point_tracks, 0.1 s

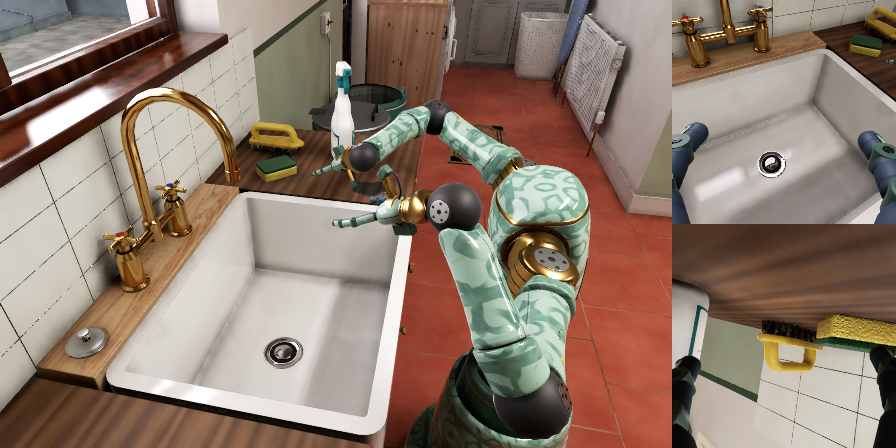R -18 -154 1227, -46 -2 89, -77 51 -39, 83, tips 0 -49 96, 0 48 97. L 32 -20 722, -67 -1 74, 67 -42 61, 76, tips 0 44 97, 0 -43 97. Camera 1523, 0 -82 -57
0: (350.9, 159.0, 1.121)
1: (343.2, 154.4, 1.247)
2: (312.4, 173.0, 1.207)
3: (0.000, -0.049, 0.096)
4: (0.000, 0.048, 0.097)
10: (419.3, 208.9, 0.633)
11: (375.6, 197.6, 0.751)
12: (334.7, 223.4, 0.692)
13: (0.000, 0.044, 0.097)
14: (0.000, -0.043, 0.097)

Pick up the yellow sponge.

0: (344.9, 159.1, 1.115)
1: (333.6, 157.9, 1.241)
2: (306.6, 179.9, 1.194)
3: (0.000, -0.048, 0.097)
10: (419.4, 209.0, 0.633)
11: (375.8, 197.6, 0.751)
12: (334.5, 223.5, 0.692)
13: (0.000, 0.045, 0.096)
14: (0.000, -0.044, 0.097)
